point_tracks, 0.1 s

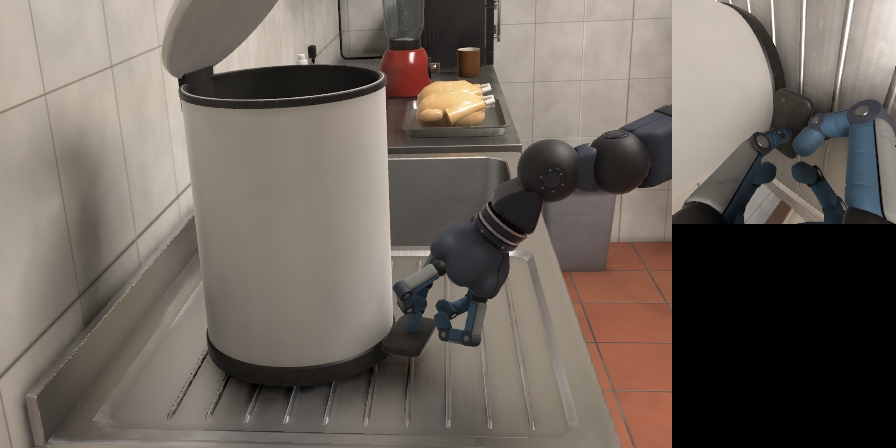R 100 123 1027, -56 73 40, 45 67 -59, 5, tips 0 2 146, 23 0 108, 0 23 108, -23 0 108. Camera 508, -5 -94 -33
0: (475.6, 252.8, 0.979)
1: (410.3, 313.9, 1.034)
2: (420.6, 328.9, 1.019)
3: (0.000, 0.002, 0.146)
4: (0.023, 0.000, 0.108)
5: (0.000, 0.023, 0.108)
6: (-0.023, 0.000, 0.108)

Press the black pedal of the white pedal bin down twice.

0: (475.6, 248.9, 0.977)
1: (410.1, 310.1, 1.033)
2: (420.6, 325.5, 1.018)
3: (0.000, 0.001, 0.146)
4: (0.024, 0.000, 0.108)
5: (0.000, 0.024, 0.109)
6: (-0.023, 0.000, 0.109)
